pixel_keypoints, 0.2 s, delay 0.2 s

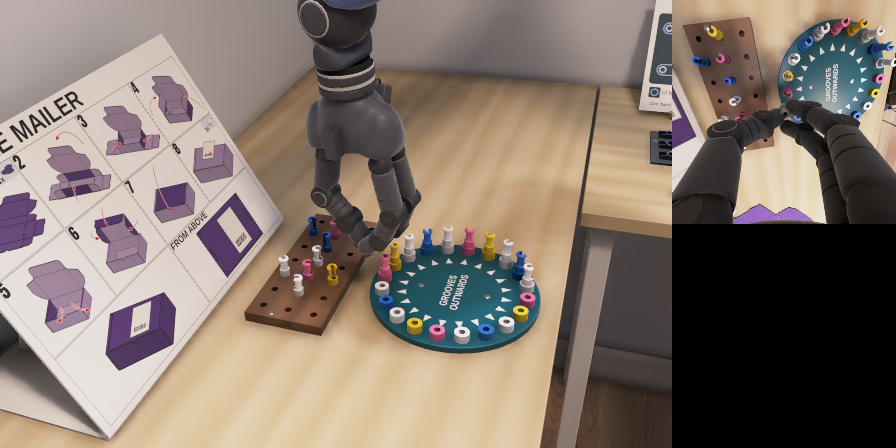R 37 10 831, 14 83 53, 85 18 -50, 0, tips 0 -10 175, 15 11 178, -15 6 176. Base. Camera 538, -5 -85 -53

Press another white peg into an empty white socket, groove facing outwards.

R524394496531530495543538490t500505498i500493497m500499500 B500500500
